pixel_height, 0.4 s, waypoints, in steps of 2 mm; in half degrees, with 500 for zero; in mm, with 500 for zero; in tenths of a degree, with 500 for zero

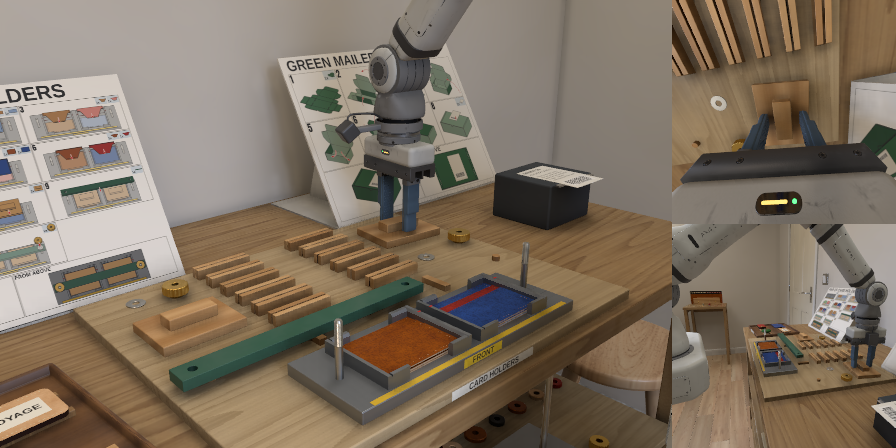R 87 330 969, 0 100 0, -56 0 83, 44. Base. Camera 1191, -1 33 94, 100 2 0

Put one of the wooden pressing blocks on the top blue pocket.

R397217430500501500469 B500500500
